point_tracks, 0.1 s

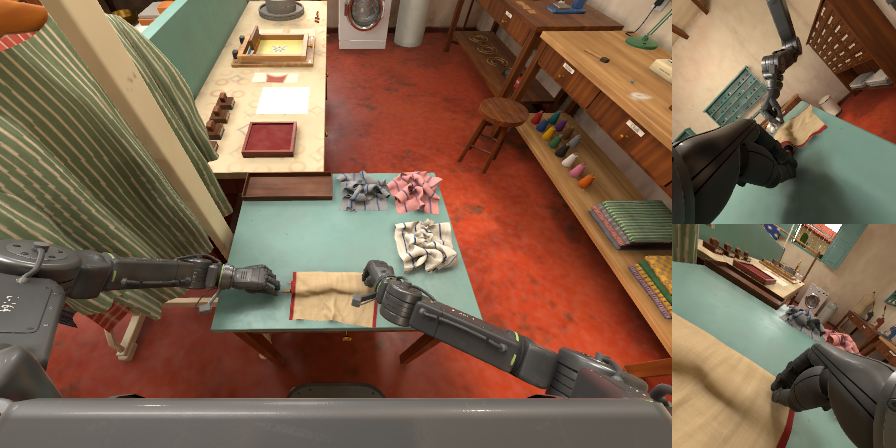R 83 152 712, -20 48 86, 5 -87 49, 0, tips 13 35 105, 19 42 105, 6 41 105, -8 35 51, -18 33 46. L -166 182 710, 50 49 72, -86 32 39, 0, tips 12 -35 104, 19 -41 105, 5 -41 105, -8 -35 51, -18 -34 46. Base. Head 0 54. Camera 1499, 0 -58 -81
0: (381.4, 263.9, 0.609)
1: (365.8, 282.8, 0.707)
2: (365.7, 275.6, 0.716)
3: (0.013, 0.035, 0.105)
4: (0.019, 0.042, 0.105)
5: (0.006, 0.041, 0.105)
6: (-0.008, 0.035, 0.051)
7: (-0.018, 0.033, 0.046)
10: (239.7, 275.1, 0.624)
11: (270.7, 291.2, 0.714)
12: (276.4, 289.6, 0.706)
13: (0.012, -0.035, 0.104)
14: (0.019, -0.041, 0.105)
15: (0.005, -0.041, 0.105)
16: (-0.008, -0.035, 0.051)
17: (-0.018, -0.034, 0.046)
base: (0.000, 0.000, 0.000)
head: (0.000, 0.950)

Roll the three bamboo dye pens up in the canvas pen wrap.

0: (381.3, 265.2, 0.614)
1: (365.8, 283.8, 0.712)
2: (365.7, 276.6, 0.722)
3: (0.013, 0.039, 0.103)
4: (0.019, 0.040, 0.104)
5: (0.005, 0.039, 0.104)
7: (-0.018, 0.033, 0.047)
10: (239.7, 275.0, 0.625)
11: (270.7, 291.1, 0.715)
12: (276.4, 289.5, 0.707)
13: (0.013, -0.038, 0.103)
14: (0.019, -0.039, 0.105)
15: (0.005, -0.039, 0.104)
16: (-0.009, -0.035, 0.051)
head: (0.002, 0.950)
